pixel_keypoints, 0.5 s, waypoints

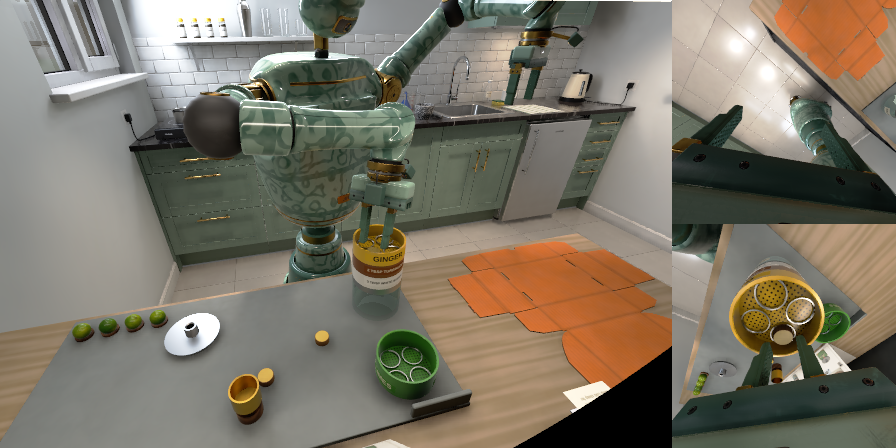R 76 30 601, -11 95 29, 87 23 -44, 34. L 499 -345 824, 2 86 51, -76 34 -55, 110. Base. Camera 1366, -2 -86 -51

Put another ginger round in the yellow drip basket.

R523437424502523447531537434 L695234500 B500500500
